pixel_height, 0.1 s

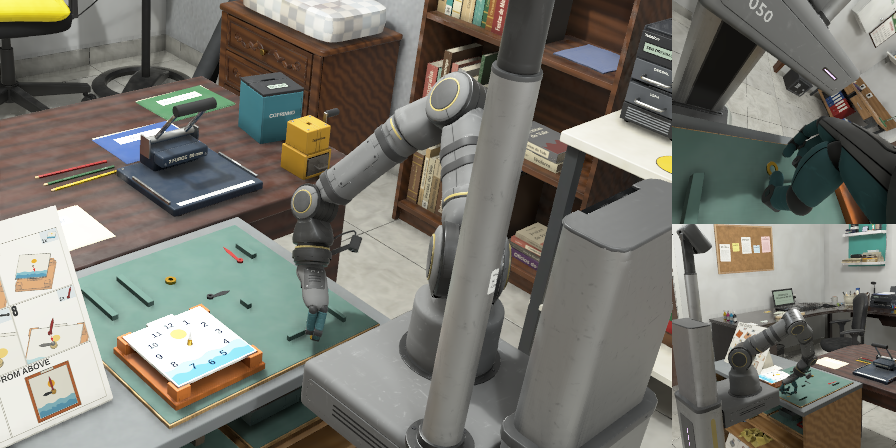R 62 955 1313, 0 100 -3, 5 -3 -100, 12, tips 14 22 90, 15 56 91, 5 37 62. Base. Camera 974, 5 49 87, 99 -10 0

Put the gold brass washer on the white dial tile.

R313336012499500500501t500501499i500500500m500499500
